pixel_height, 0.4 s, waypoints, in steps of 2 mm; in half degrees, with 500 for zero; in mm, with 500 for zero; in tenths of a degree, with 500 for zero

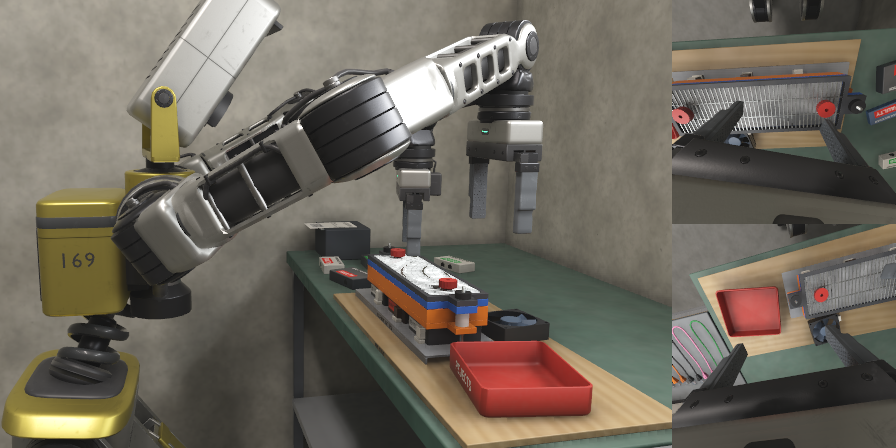R 209 118 819, 0 100 1, -23 -1 97, 110. L 124 194 1042, 0 100 0, 5 0 100, 108. Base. Camera 1195, 0 16 99, 100 -1 0

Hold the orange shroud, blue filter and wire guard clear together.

R497215538500500500500 L417244501500606500500 B500500500
